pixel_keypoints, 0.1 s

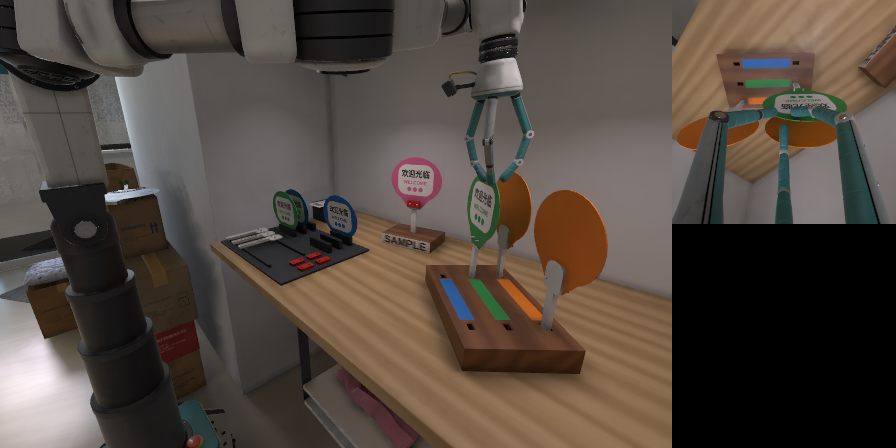R 303 -91 598, 12 94 31, 57 -32 76, 24, tips 0 -19 199, 16 9 199, -16 9 199. Base. Camera 1209, -4 -95 -31

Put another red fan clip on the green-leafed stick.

R652334450648441444651431465t500495500i505503500m495503500 B500500500
